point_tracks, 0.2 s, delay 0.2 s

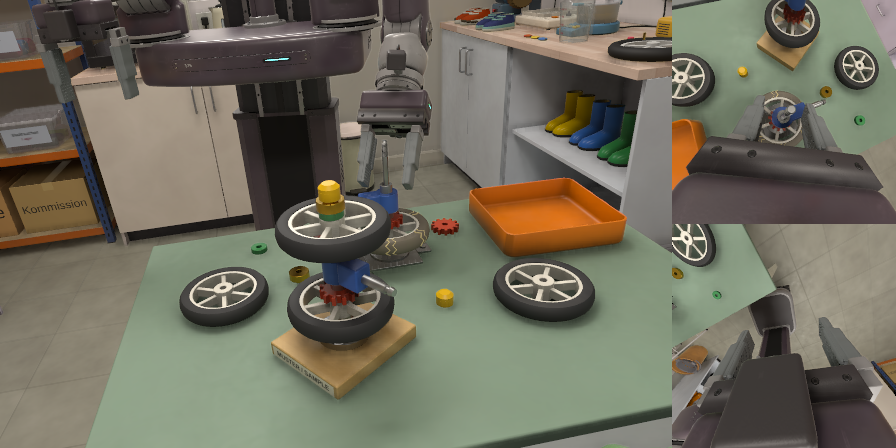R -354 -197 755, 9 89 45, -99 2 16, 94. L 70 -65 711, -16 97 -19, -93 -8 35, 53. Camera 394, -9 -89 -45
0: (70.6, 2.7, 0.701)
1: (132.1, 88.1, 0.747)
2: (61.8, 92.5, 0.764)
10: (396.2, 97.5, 0.734)
11: (360.1, 175.6, 0.724)
12: (410.5, 178.0, 0.698)

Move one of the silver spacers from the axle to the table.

0: (70.7, 2.7, 0.701)
1: (132.1, 88.1, 0.747)
2: (61.8, 92.6, 0.764)
10: (396.4, 97.5, 0.734)
11: (373.8, 176.2, 0.717)
12: (396.4, 177.3, 0.705)
